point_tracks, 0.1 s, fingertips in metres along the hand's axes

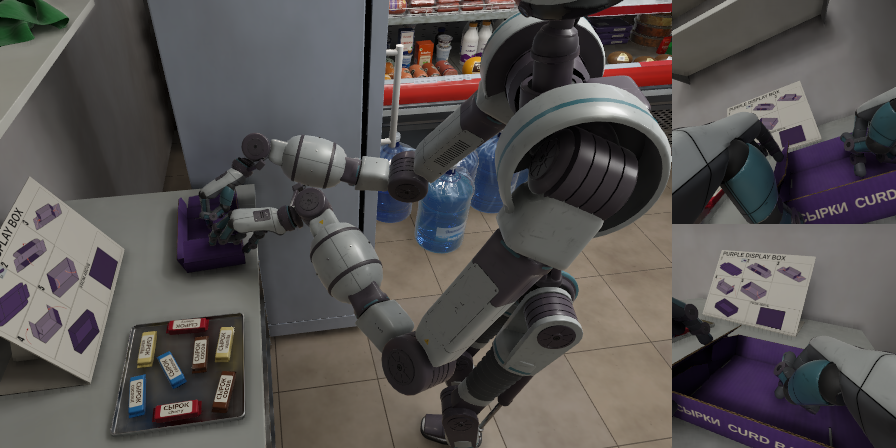R -336 8 1439, -1 97 22, -97 4 -25, 0, tips 51 100 105, 31 70 154, 8 43 95. L -278 50 1306, -58 58 57, 78 19 59, 53, tips 20 -4 153, 21 -101 154, 9 -54 88. Base. Camera 948, -1 -76 -65
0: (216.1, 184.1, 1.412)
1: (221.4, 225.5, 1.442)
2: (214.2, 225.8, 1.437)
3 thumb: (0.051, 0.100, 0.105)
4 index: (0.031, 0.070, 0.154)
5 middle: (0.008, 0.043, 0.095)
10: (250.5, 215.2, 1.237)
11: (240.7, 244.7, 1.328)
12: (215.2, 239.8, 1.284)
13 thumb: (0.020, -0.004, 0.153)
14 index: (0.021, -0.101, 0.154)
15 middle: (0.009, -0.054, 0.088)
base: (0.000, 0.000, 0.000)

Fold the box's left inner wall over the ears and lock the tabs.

0: (216.8, 189.5, 1.421)
1: (223.2, 230.3, 1.452)
2: (216.1, 230.8, 1.447)
3 thumb: (0.048, 0.100, 0.105)
4 index: (0.030, 0.068, 0.154)
10: (241.4, 214.5, 1.239)
11: (235.2, 243.6, 1.331)
12: (213.8, 239.6, 1.303)
13 thumb: (0.024, -0.015, 0.154)
14 index: (0.021, -0.100, 0.154)
15 middle: (0.009, -0.054, 0.085)
